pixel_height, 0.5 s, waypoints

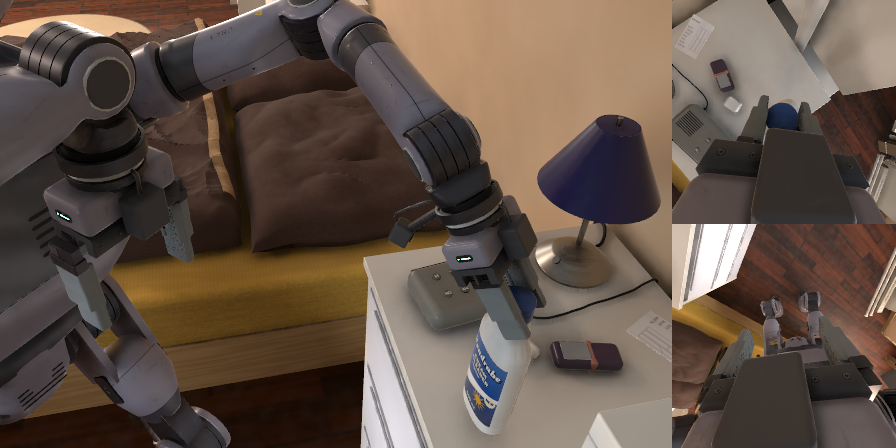R -185 402 407, 0 100 0, -55 0 -84, 94. L 203 499 451, 47 83 -29, -54 1 -84, 43. Camera 734, 0 64 77, 100 0 0

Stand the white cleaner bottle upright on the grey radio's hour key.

R138277332500500500500 L493229274500496500491
